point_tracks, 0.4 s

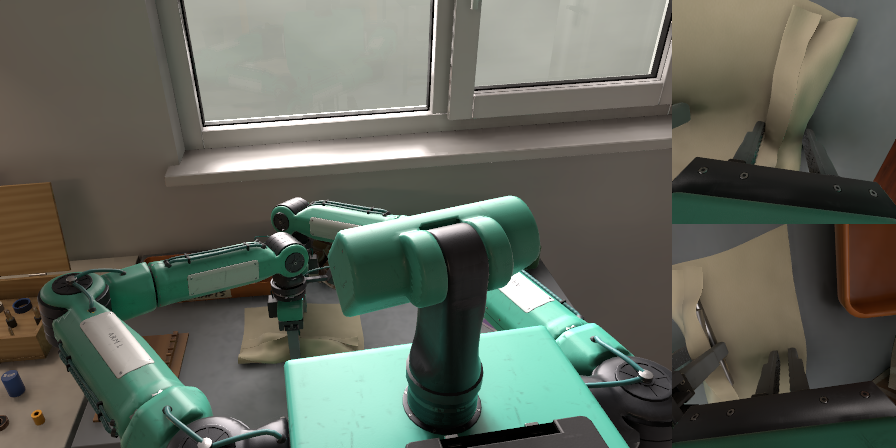R -77 183 1259, 8 95 29, -5 -28 96, 12. L -84 247 1151, 6 91 41, 5 41 -91, 51. Base. Camera 829, -4 -85 -52
0: (295.5, 254.2, 1.224)
1: (300.8, 307.2, 1.243)
2: (301.0, 301.2, 1.274)
10: (288.9, 293.2, 1.102)
11: (294.0, 353.7, 1.119)
12: (294.6, 332.9, 1.183)
base: (0.000, 0.000, 0.000)

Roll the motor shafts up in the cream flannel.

0: (295.5, 255.0, 1.225)
1: (300.8, 308.1, 1.244)
2: (301.0, 302.1, 1.274)
10: (289.5, 298.5, 1.091)
11: (294.3, 356.8, 1.121)
12: (294.5, 333.1, 1.182)
